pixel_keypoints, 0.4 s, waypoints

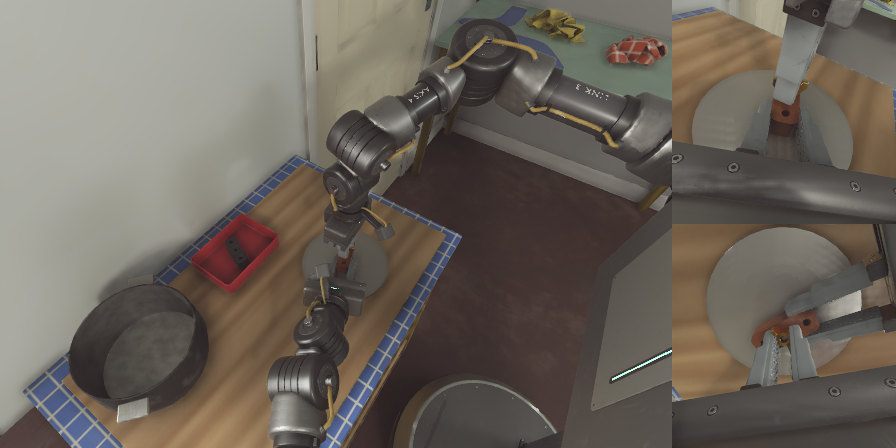R 21 52 775, -2 62 78, -49 68 -55, 13. L 16 86 774, 19 -50 85, 98 18 -12, 26. Base. Camera 706, 2 -62 -78

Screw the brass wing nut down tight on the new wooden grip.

R512480499516519510501551488 L495618502511561504502559500 B500500500
